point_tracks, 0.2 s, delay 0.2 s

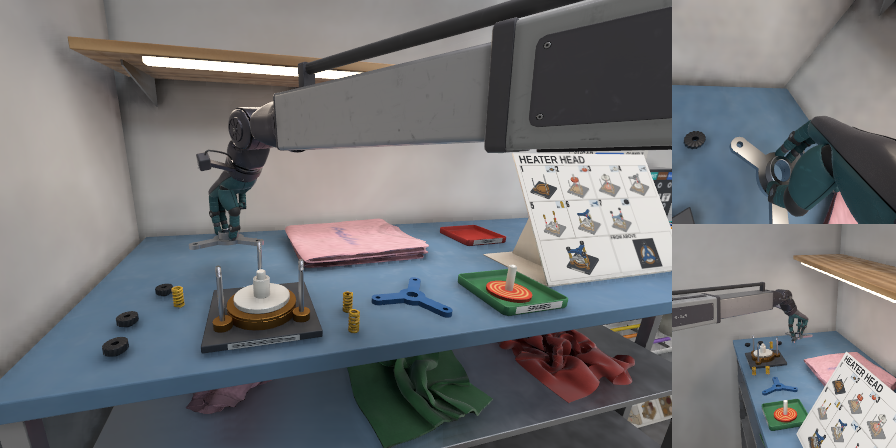R -226 13 650, -2 96 26, -68 -20 70, 32, tips 15 22 122, 24 68 123, 6 70 123, -8 28 65, -17 31 56. Base. Camera 291, 2 -96 -26
0: (221.2, 170.5, 0.618)
1: (231.3, 232.0, 0.631)
2: (220.2, 226.5, 0.668)
3: (0.015, 0.022, 0.122)
4: (0.024, 0.068, 0.123)
5: (0.006, 0.070, 0.123)
6: (-0.008, 0.028, 0.065)
7: (-0.017, 0.031, 0.056)
base: (0.000, 0.000, 0.000)

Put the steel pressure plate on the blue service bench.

0: (223.1, 202.9, 0.636)
1: (231.1, 260.9, 0.655)
2: (223.4, 255.8, 0.681)
3: (0.016, 0.040, 0.117)
4: (0.022, 0.059, 0.120)
5: (0.006, 0.060, 0.120)
6: (-0.008, 0.028, 0.064)
7: (-0.016, 0.030, 0.058)
